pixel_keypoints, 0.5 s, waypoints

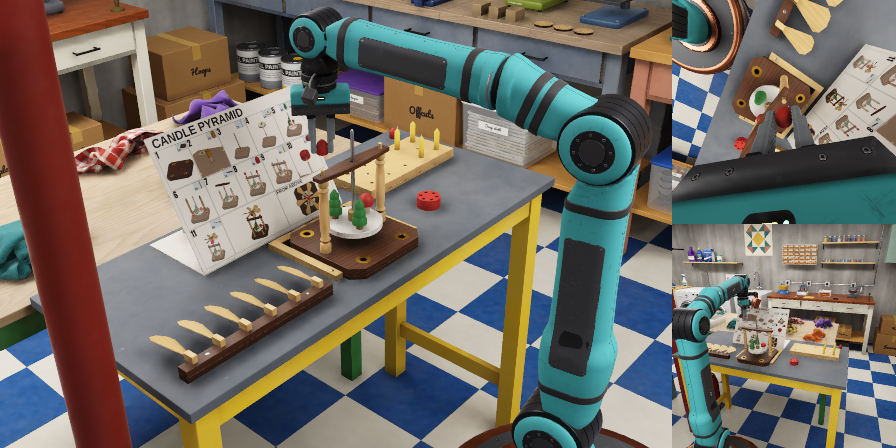R -27 -153 1604, 3 88 48, -100 4 -2, 21. Base. Camera 904, -3 -88 -48

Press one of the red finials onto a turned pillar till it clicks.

R484304504491391503481391504 B500500500
